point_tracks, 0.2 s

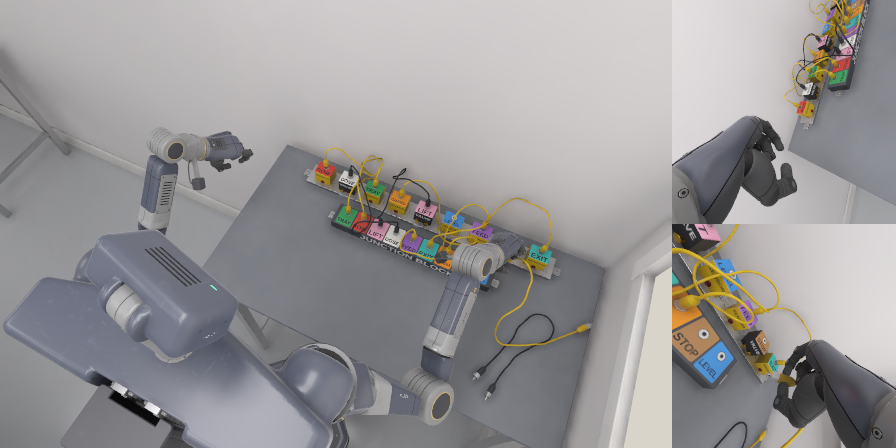R 438 98 1169, 57 54 62, 37 -84 40, 2, tips 18 36 106, 19 61 107, 6 46 62, -10 43 55, -22 42 51. L -274 -162 1254, 0 24 97, -91 40 -10, 10, tips 17 -29 106, 17 -65 108, 6 -43 74, -10 -40 66, -22 -39 60. Base. Camera 1236, -3 -49 -87
0: (491.2, 236.9, 1.095)
1: (507.1, 265.4, 1.165)
2: (509.0, 257.9, 1.174)
3: (0.018, 0.036, 0.106)
4: (0.019, 0.061, 0.107)
5: (0.006, 0.046, 0.062)
6: (-0.010, 0.043, 0.055)
7: (-0.022, 0.042, 0.051)
10: (223.9, 145.6, 1.138)
11: (229.2, 165.5, 1.253)
12: (239.5, 161.1, 1.256)
13: (0.017, -0.029, 0.106)
14: (0.017, -0.065, 0.108)
15: (0.006, -0.043, 0.074)
16: (-0.010, -0.040, 0.066)
17: (-0.022, -0.039, 0.060)
base: (0.000, 0.000, 0.000)

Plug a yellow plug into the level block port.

0: (482.2, 235.0, 1.102)
1: (503.8, 259.8, 1.169)
2: (504.5, 252.7, 1.178)
3: (0.019, 0.046, 0.100)
4: (0.020, 0.050, 0.102)
5: (0.007, 0.046, 0.062)
7: (-0.021, 0.042, 0.051)
10: (223.9, 145.6, 1.138)
11: (229.2, 165.4, 1.253)
12: (239.5, 161.1, 1.256)
14: (0.018, -0.065, 0.107)
15: (0.006, -0.043, 0.075)
17: (-0.021, -0.039, 0.059)
